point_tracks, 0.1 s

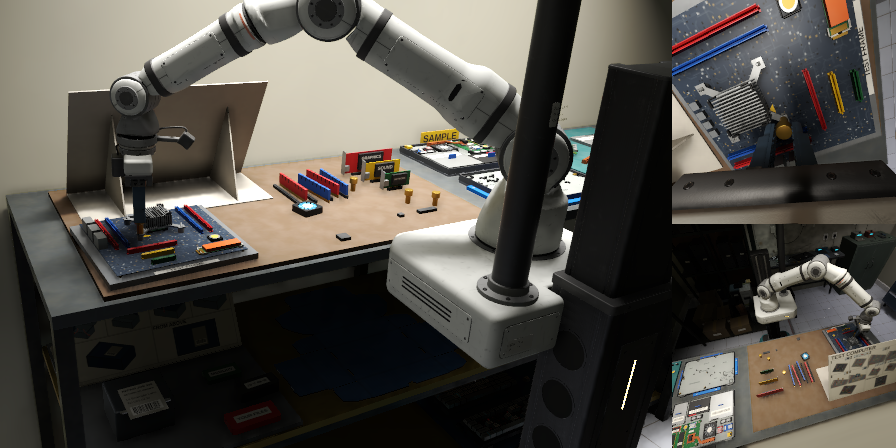R -365 -19 1256, -8 92 38, 28 38 -88, 18. Base. Camera 1430, 6 -92 -39
0: (136.6, 150.4, 1.211)
1: (138.2, 208.9, 1.273)
2: (138.6, 216.6, 1.239)
base: (0.000, 0.000, 0.000)

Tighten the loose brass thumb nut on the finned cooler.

0: (136.7, 150.7, 1.210)
1: (140.5, 208.5, 1.277)
2: (135.8, 218.0, 1.232)
